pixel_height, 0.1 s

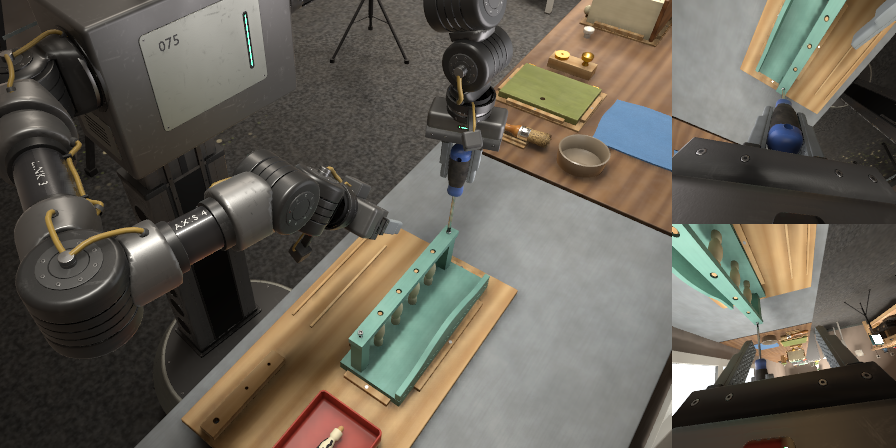R 42 690 652, 42 72 55, -79 0 61, 84. L 184 650 706, 1 100 0, -94 1 33, 32. Base. Camera 925, -1 74 67, 100 2 0

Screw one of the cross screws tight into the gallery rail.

R370213234 L457171273500556501468 B500500500
